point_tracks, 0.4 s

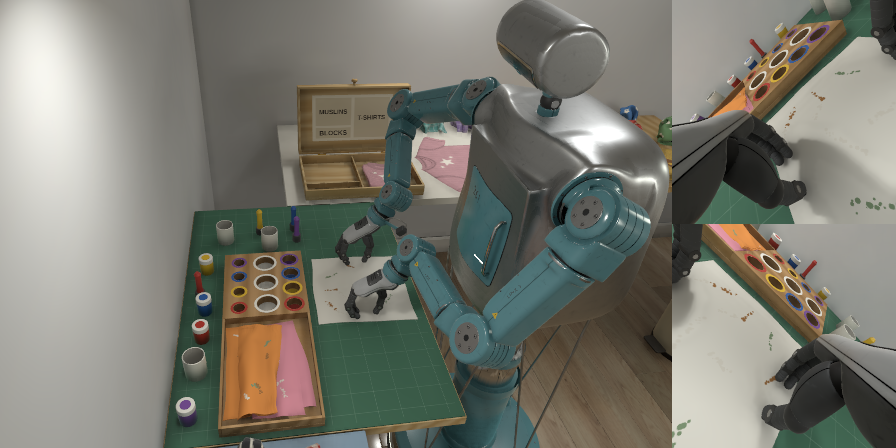R 56 100 1432, -1 80 60, -99 7 -10, 34, tips 15 22 124, 21 71 125, 4 71 125. L 77 218 1272, -1 80 59, 99 -6 10, 33, tips 15 -22 124, 21 -70 125, 4 -71 125. Base. Camera 1696, 4 -81 -59
0: (355.9, 224.3, 1.360)
1: (363.9, 257.4, 1.435)
2: (345.2, 258.8, 1.429)
3: (0.015, 0.022, 0.124)
4: (0.021, 0.071, 0.125)
5: (0.004, 0.071, 0.125)
10: (367.6, 274.1, 1.201)
11: (375.7, 308.7, 1.275)
12: (354.9, 310.4, 1.269)
13: (0.015, -0.022, 0.124)
14: (0.021, -0.070, 0.125)
15: (0.004, -0.071, 0.125)
base: (0.000, 0.000, 0.000)

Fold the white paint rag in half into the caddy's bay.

0: (355.9, 225.0, 1.362)
1: (363.0, 258.1, 1.437)
2: (346.2, 259.3, 1.432)
3: (0.015, 0.027, 0.124)
4: (0.021, 0.066, 0.125)
5: (0.004, 0.066, 0.125)
10: (367.8, 275.1, 1.202)
11: (375.5, 309.5, 1.276)
12: (356.5, 311.2, 1.271)
13: (0.015, -0.028, 0.124)
14: (0.021, -0.066, 0.125)
15: (0.004, -0.067, 0.125)
